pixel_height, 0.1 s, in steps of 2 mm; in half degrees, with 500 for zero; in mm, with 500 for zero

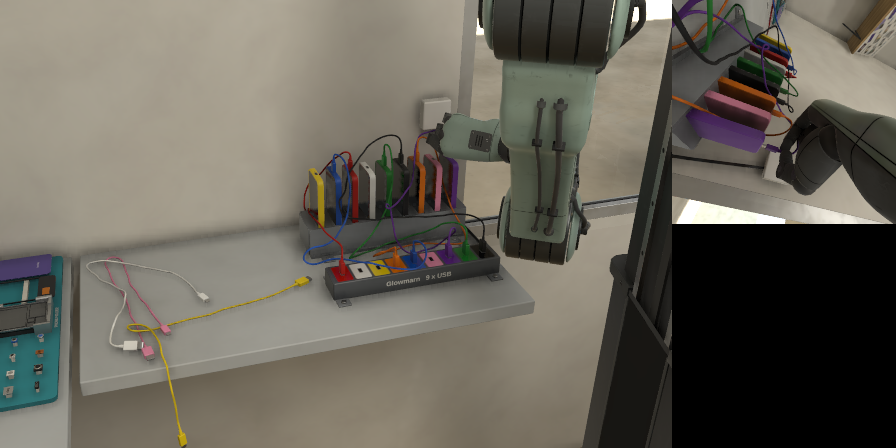R 217 565 1422, -14 20 97, -98 -19 -10, 0, tips 20 49 129, 25 61 131, 8 54 75, -14 52 67. Camera 1612, 0 47 88, 100 1 0

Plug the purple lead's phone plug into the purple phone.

R448137522500500500501t504514492i503485490m500500500r500500500
